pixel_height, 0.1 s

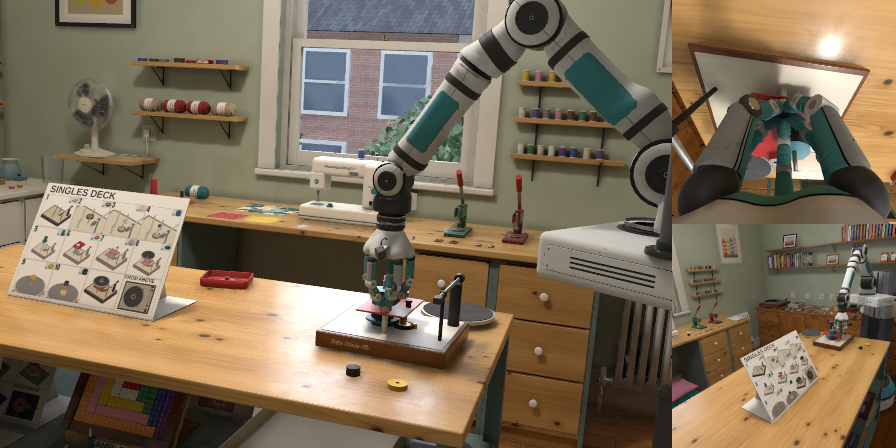R 127 423 1527, 0 100 0, -37 0 93, 13, tips 0 -14 146, 14 -6 147, 6 13 147, -9 12 146, -15 -2 147. Base. Camera 538, 1 17 98, 100 -5 0

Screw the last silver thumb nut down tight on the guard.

R385299112500555500501t500499500i500503500m502499500r500499500l501498500 B500500500
